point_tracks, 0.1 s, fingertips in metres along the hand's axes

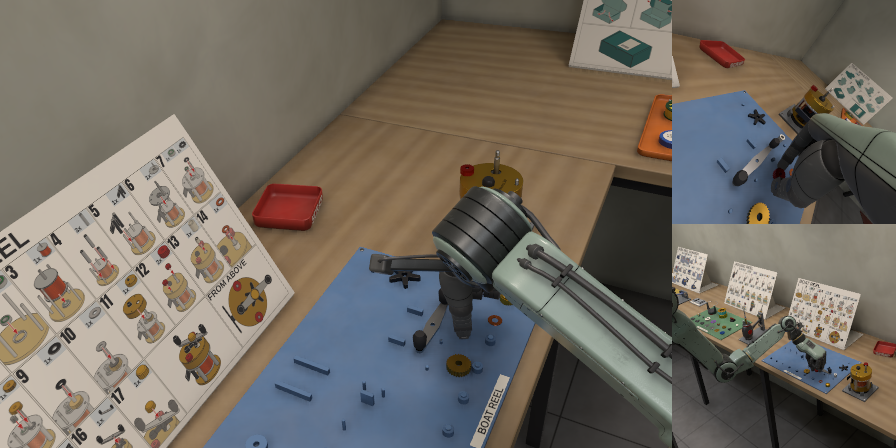R 162 115 827, 9 79 61, 24 -61 76, 6, tips 18 37 149, 21 70 151, 8 54 76, -13 52 68. Base. Camera 635, -8 -80 -60
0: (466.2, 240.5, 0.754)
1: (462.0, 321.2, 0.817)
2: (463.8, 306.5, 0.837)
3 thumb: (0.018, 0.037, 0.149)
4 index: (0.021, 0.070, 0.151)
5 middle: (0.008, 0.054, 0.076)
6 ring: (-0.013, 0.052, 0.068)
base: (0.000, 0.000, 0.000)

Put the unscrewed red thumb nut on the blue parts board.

0: (465.8, 252.0, 0.763)
1: (461.3, 329.2, 0.829)
2: (462.7, 318.0, 0.844)
3 thumb: (0.019, 0.044, 0.147)
4 index: (0.022, 0.064, 0.148)
6 ring: (-0.013, 0.051, 0.068)
